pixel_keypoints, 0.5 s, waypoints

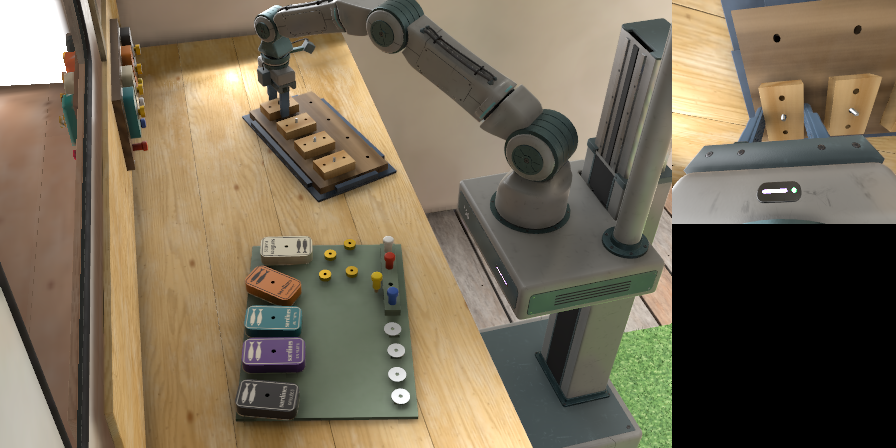R -142 -293 2041, 1 75 66, 51 56 -65, 51. Base. Camera 1174, -1 -75 -66

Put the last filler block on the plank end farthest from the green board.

R440263501435314503450337500 B500500500
